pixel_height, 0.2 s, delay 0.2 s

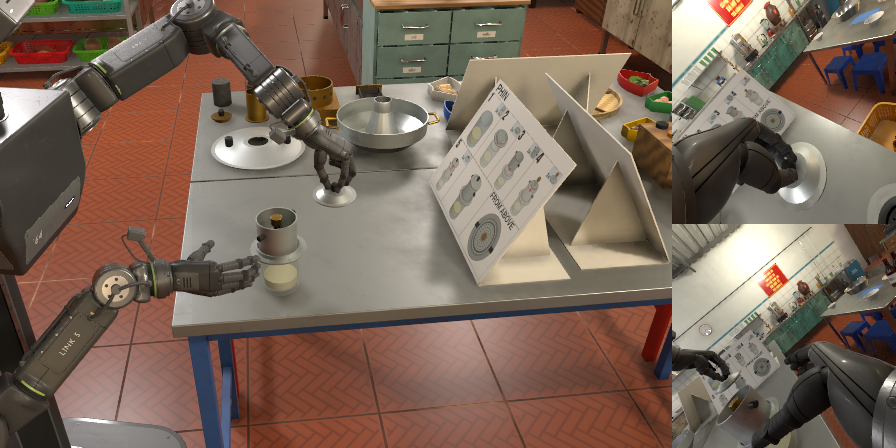R -181 678 943, 52 12 85, 85 0 -52, 81, tips 13 -11 103, 18 89 104, 3 90 105, -11 90 102, -24 88 86. L -5 636 1106, 2 100 0, -100 1 10, 7, tips 12 -29 104, 21 -46 106, 4 -50 105, -9 -36 47, -18 -34 43. Base. Camera 836, 0 55 84, 100 0 0

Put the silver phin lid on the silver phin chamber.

R231252158500500500499t500500500i500500500m500500500r500499500l500501500 L290186216500503501493t502488496i498506498m500505498r500500500l500500500 B500500500
